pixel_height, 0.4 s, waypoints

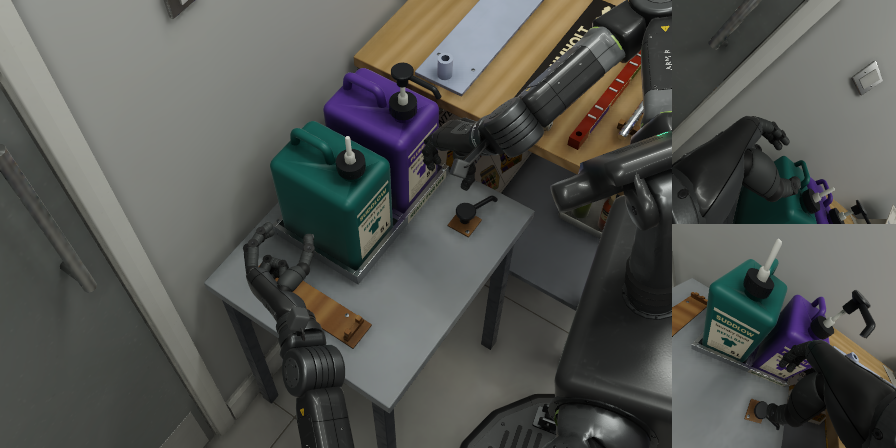R 103 1185 883, -2 100 0, -69 -1 72, 58, tips 15 10 124, 24 83 126, 6 83 125, -10 40 66, -22 39 59. L -166 1067 686, 29 0 96, 96 0 -29, 50, tips 15 -14 124, 24 -79 126, 6 -80 126, -10 -40 66, -21 -39 60. Base. Camera 1397, -7 83 55, 100 8 0

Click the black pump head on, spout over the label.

R466190116501442502500t500500500r500500500l500500500 L287236330500500500501t500500500i500500500m500500500r500500500l500500500 B500500500
